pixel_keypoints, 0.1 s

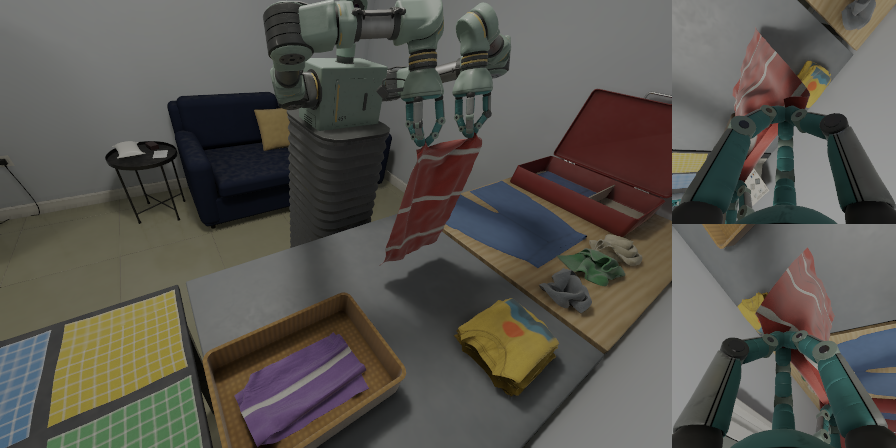R 205 -199 667, 10 93 36, 47 -36 81, 0, tips 0 -6 145, 3 3 147, -11 5 146. L 358 -247 750, 10 93 35, 99 -10 -1, 0, tips 0 8 146, 5 -1 147, -9 -3 147. Base. Camera 1492, 8 -79 -61

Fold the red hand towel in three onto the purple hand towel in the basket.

R592267470590355441595352492t500527480i466480464m535480467 L642267476652341473628346474t500472480i464519464m537519465
